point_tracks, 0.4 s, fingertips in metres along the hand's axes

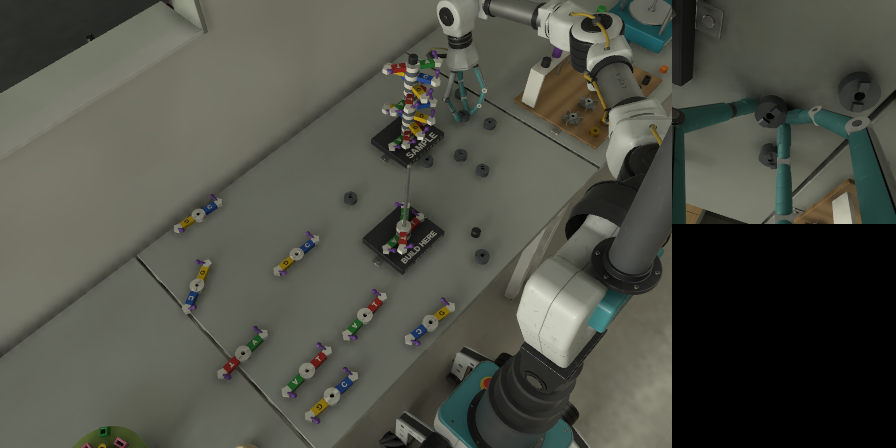R 363 -309 1563, 25 71 66, 78 -55 30, 21, tips 0 -37 199, 7 3 199, -5 3 199. Base. Camera 1936, -6 -54 -84
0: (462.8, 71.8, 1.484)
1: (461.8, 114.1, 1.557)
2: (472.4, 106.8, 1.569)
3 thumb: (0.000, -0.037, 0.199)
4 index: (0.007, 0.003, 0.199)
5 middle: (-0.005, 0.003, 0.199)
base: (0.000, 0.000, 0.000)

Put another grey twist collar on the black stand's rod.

0: (468.7, 54.9, 1.410)
1: (469.4, 98.7, 1.486)
2: (476.4, 94.0, 1.493)
3 thumb: (0.000, -0.028, 0.198)
4 index: (0.004, -0.004, 0.197)
5 middle: (-0.002, -0.004, 0.197)
